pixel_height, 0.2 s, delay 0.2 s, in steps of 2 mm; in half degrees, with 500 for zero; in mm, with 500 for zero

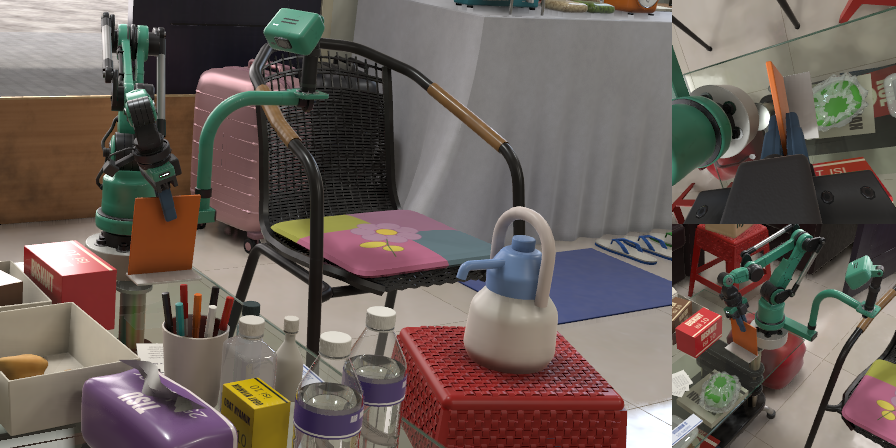R -223 500 1720, 23 93 29, 49 14 -86, 3. Camera 1086, 3 28 96, 100 -9 0

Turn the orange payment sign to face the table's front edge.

R178208300500534500497
